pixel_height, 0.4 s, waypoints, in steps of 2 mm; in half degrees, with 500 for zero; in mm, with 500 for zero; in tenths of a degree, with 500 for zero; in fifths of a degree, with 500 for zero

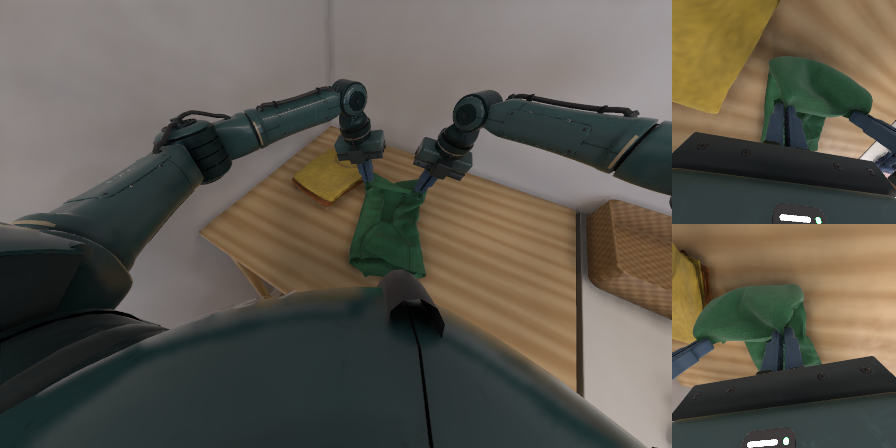R 221 402 427, -16 98 10, 94 18 -30, 5. L 86 404 470, 30 95 -4, 91 -30 -30, 4. Base. Head 14 53. Camera 1277, 0 79 61, 100 0 0

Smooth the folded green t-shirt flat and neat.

R425173452506498498501 L369164451506498500502 B500500500
